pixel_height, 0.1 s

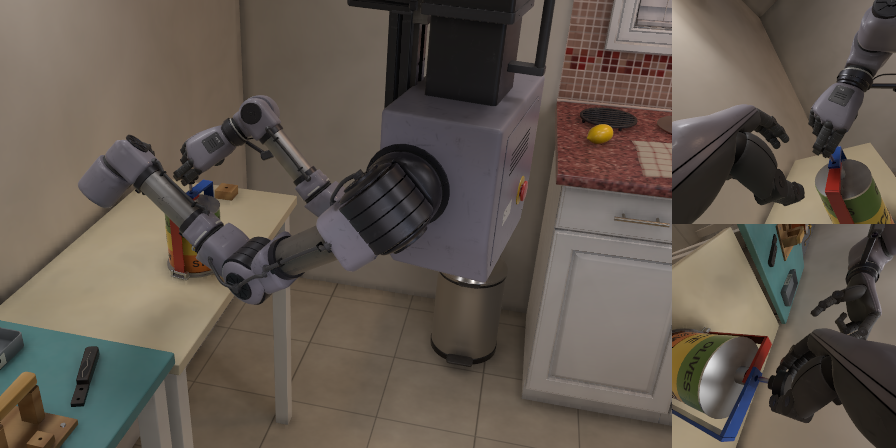R -313 703 1518, -55 69 47, -60 6 -80, 28, tips 15 25 124, 22 67 125, 5 68 125, -12 43 56, -28 40 51. L -377 649 1399, 13 76 64, 16 62 -77, 60, tips 14 -9 125, 24 -84 126, 5 -84 126, -11 -40 66, -27 -37 60. Base. Camera 932, 1 48 88, 100 -2 0

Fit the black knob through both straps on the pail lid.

R190175229500500500485t502523493i499488497m500489496r500500500l500500500 L147174283t500500500i500500500m500500500r500500499l500500500 B500500500
